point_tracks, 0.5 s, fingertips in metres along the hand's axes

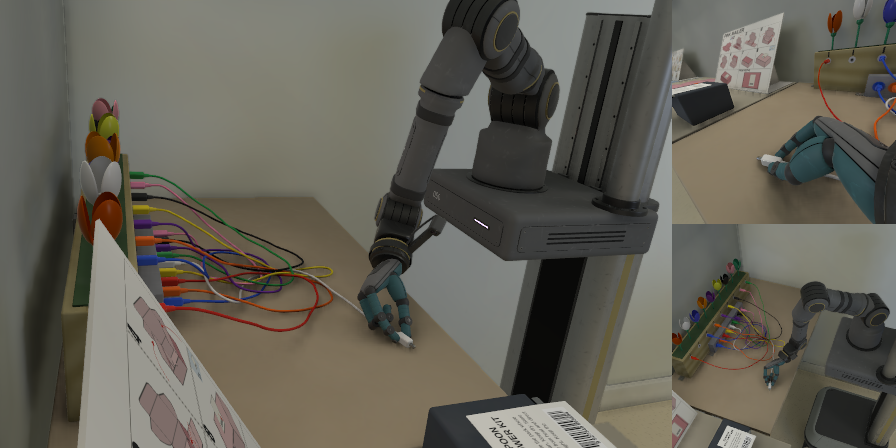R 87 150 819, 36 85 -38, -83 11 -55, 0, tips 14 30 105, 13 48 105, 6 36 60. Base. Camera 413, 10 -94 -33
0: (364.6, 256.0, 0.865)
1: (403.5, 330.5, 0.825)
2: (392.2, 333.6, 0.814)
3 thumb: (0.014, 0.030, 0.105)
4 index: (0.013, 0.048, 0.105)
5 middle: (0.006, 0.036, 0.060)
base: (0.000, 0.000, 0.000)

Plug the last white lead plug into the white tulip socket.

0: (364.0, 229.9, 0.859)
1: (400.7, 302.3, 0.806)
2: (387.5, 304.9, 0.798)
3 thumb: (0.014, 0.039, 0.101)
4 index: (0.014, 0.040, 0.102)
5 middle: (0.006, 0.037, 0.055)
